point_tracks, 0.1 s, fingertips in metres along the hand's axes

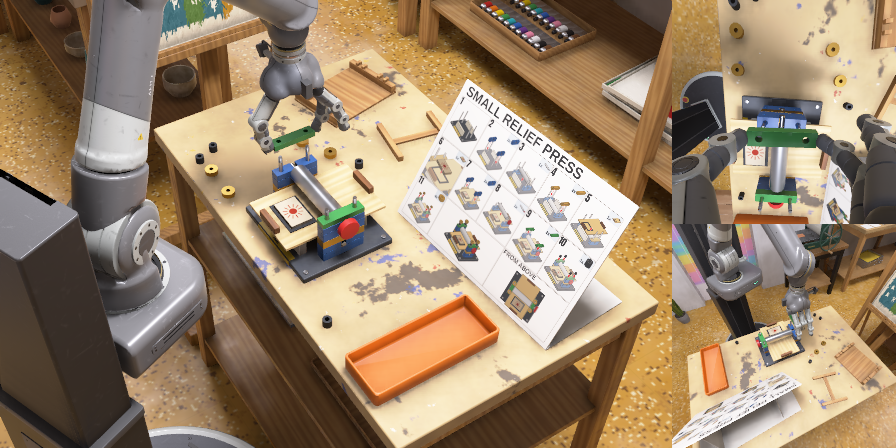R -81 -175 1766, 0 70 71, 84 -39 38, 85, tips 0 -57 176, 30 97 176, 0 51 178, -30 95 176. Base. Camera 1305, 0 -71 -71
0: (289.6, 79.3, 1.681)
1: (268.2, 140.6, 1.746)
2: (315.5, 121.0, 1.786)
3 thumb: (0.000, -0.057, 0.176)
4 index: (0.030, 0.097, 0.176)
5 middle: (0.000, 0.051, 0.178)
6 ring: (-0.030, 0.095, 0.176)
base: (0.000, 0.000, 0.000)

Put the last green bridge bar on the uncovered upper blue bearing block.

0: (290.9, 86.0, 1.685)
1: (272.6, 145.4, 1.753)
2: (313.6, 129.3, 1.786)
3 thumb: (0.000, -0.047, 0.176)
5 middle: (0.000, 0.036, 0.177)
6 ring: (-0.030, 0.095, 0.175)
base: (0.000, 0.000, -0.001)
